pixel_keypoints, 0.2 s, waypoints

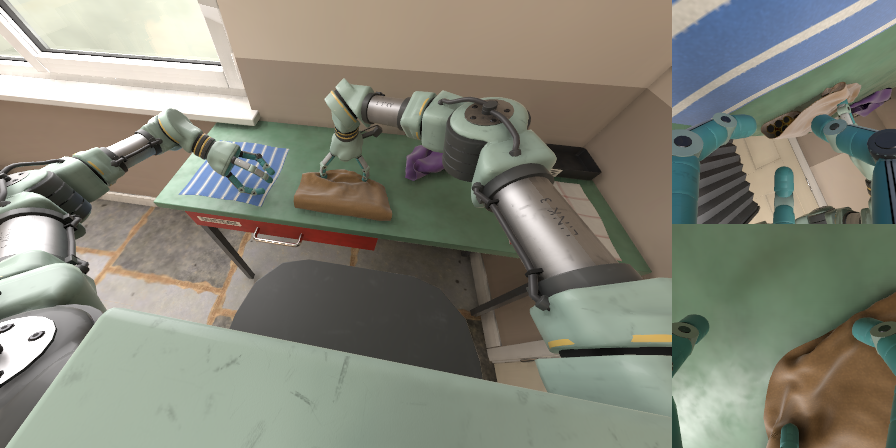R 34 -181 703, 5 32 95, -15 94 -31, 130, tips 0 -75 147, 60 34 146, -62 43 143. L -199 -124 633, 81 43 41, 16 -82 55, 53, tips 0 34 147, 30 -17 146, -30 -17 146. Base. Head 10 56. Camera 1247, 0 -56 -83

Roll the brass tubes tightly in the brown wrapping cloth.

R510376504513386501506443507t500499499i499500500m503491503 L387398500434418504425449497t500500500i500500500m500500500 B500500500
